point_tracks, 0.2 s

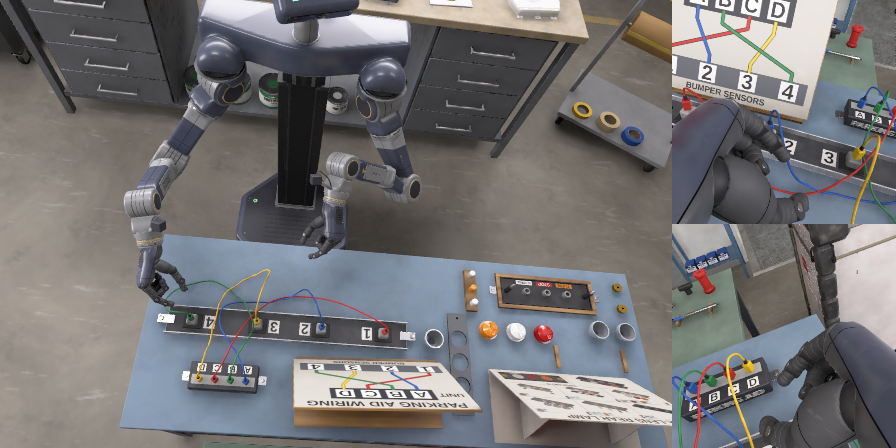R -395 174 1162, 58 67 46, -57 74 -36, 18, tips 15 24 124, 15 70 126, 6 43 74, -10 41 66, -21 39 60. L -73 64 1260, -67 60 43, -49 -80 36, 18, tips 15 -23 125, 15 -70 125, 7 -43 74, -10 -40 66, -22 -39 59. Base. Camera 1348, 11 -45 -89
0: (137.3, 262.9, 1.107)
1: (180.1, 287.7, 1.169)
2: (169.5, 299.8, 1.155)
3: (0.015, 0.024, 0.124)
4: (0.015, 0.070, 0.126)
5: (0.006, 0.043, 0.074)
6: (-0.010, 0.041, 0.066)
7: (-0.021, 0.039, 0.060)
10: (337.9, 219.6, 1.208)
11: (304.2, 241.1, 1.266)
12: (310.9, 252.8, 1.253)
13: (0.015, -0.023, 0.125)
14: (0.015, -0.070, 0.125)
15: (0.007, -0.043, 0.074)
16: (-0.010, -0.040, 0.066)
17: (-0.022, -0.039, 0.059)
base: (0.000, 0.000, 0.000)

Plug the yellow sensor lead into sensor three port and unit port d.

0: (137.0, 262.9, 1.107)
1: (179.9, 287.6, 1.170)
2: (169.2, 299.8, 1.156)
5: (0.007, 0.043, 0.074)
10: (337.7, 219.5, 1.210)
11: (304.1, 240.9, 1.268)
12: (310.8, 252.6, 1.255)
13: (0.015, -0.023, 0.124)
15: (0.007, -0.044, 0.074)
16: (-0.010, -0.040, 0.067)
17: (-0.021, -0.039, 0.058)
